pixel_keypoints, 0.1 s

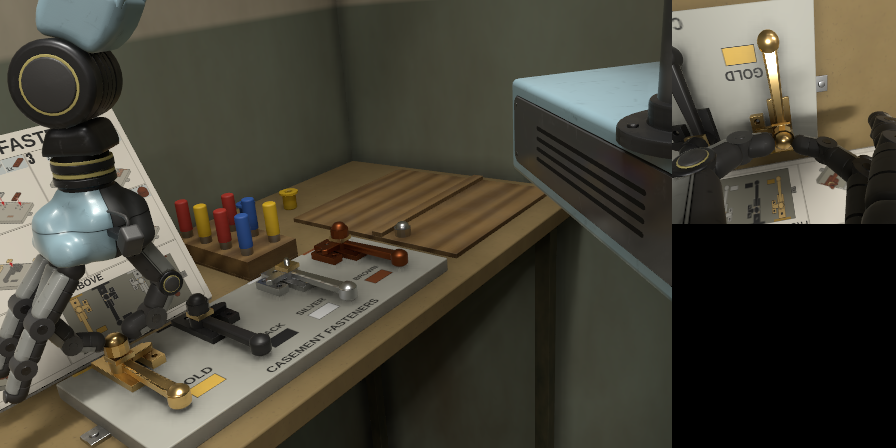R -241 127 700, 5 95 31, -78 23 -58, 19, tips 0 -23 158, 30 107 170, 0 20 160, -30 107 170. Base. Camera 401, -11 -93 -35

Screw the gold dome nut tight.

R261518498299666497258680504t500499500i500502499m500501500r500503498 B500500500
